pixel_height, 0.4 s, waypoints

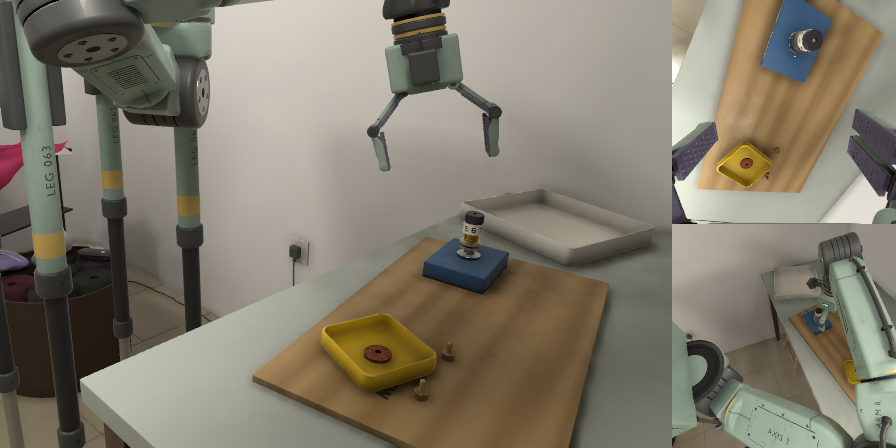R 139 160 678, 26 96 -7, 95 -26 -14, 120. Base. Camera 348, 2 35 94, 100 -7 0

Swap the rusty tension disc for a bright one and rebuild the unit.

R411160196495486492500 B499500500
